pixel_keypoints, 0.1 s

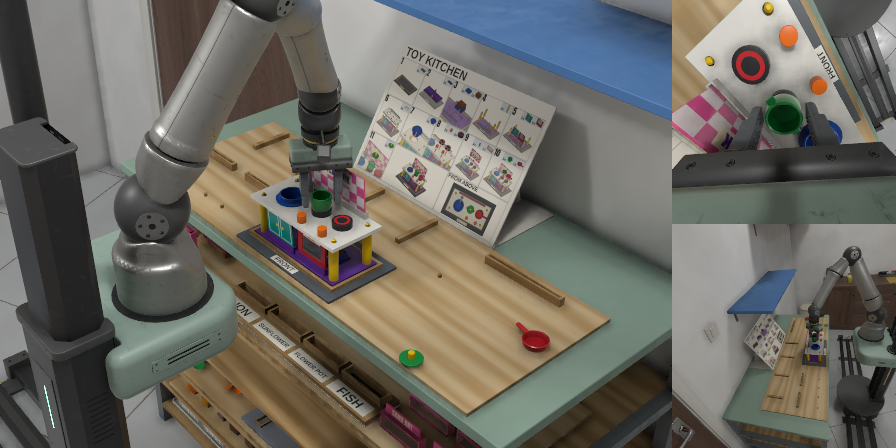R -28 -48 1816, 0 84 55, -98 10 -14, 49. Base. Camera 1094, 0 -84 -55

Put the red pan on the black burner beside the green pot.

R483369497 B500500500
